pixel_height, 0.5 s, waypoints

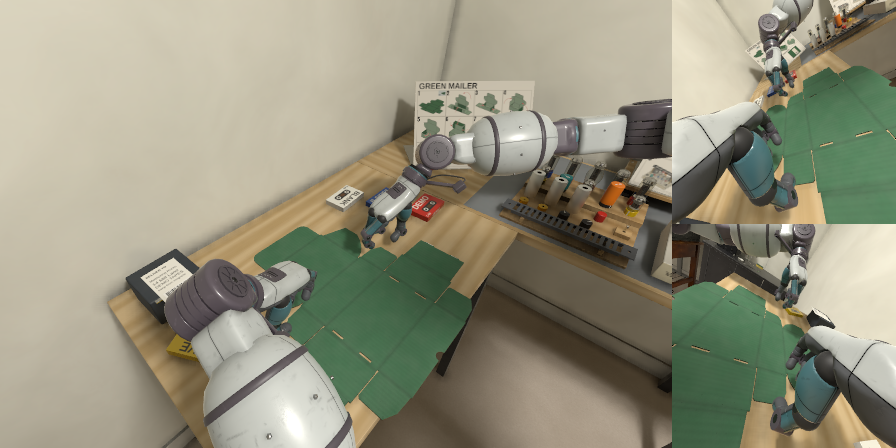R 118 573 614, -13 99 -7, -85 -15 -51, 34, tips 23 21 140, 23 95 141, 8 54 92. L -78 551 388, 7 99 13, -43 15 -89, 34, tips 23 -21 140, 23 -96 141, 8 -54 93. Base. Camera 615, 0 64 77, 100 0 0

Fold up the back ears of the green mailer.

R380242039500500500501t500499500i500501500m500500501 L295315035500500501501t500501500i500499500m500500500 B500500500
